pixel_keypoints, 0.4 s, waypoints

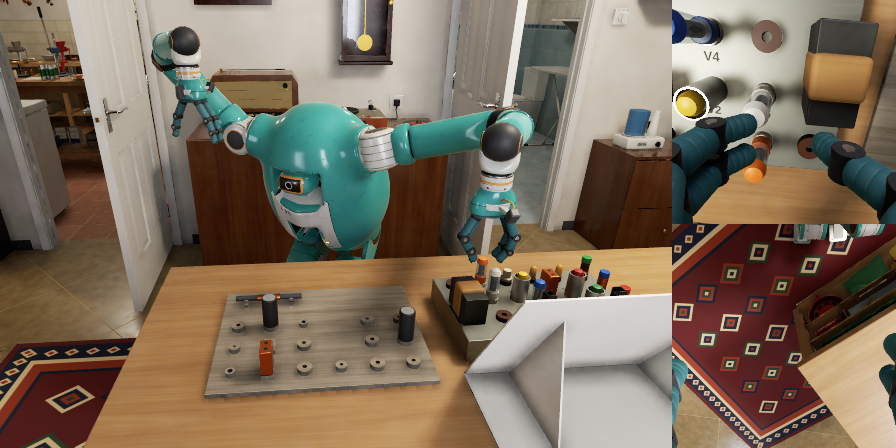R -380 -243 1244, 0 91 41, 89 19 -41, 126, tips 0 -75 146, 12 74 147, -12 74 147. L 307 61 939, 2 90 43, -99 8 -12, 36, tips 0 27 145, 12 -26 146, -12 -26 147. Base. Camera 610, 0 -91 -41

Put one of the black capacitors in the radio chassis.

R355297500 L582471490567555490590551491t500500500i500500500m500501500 B500500500
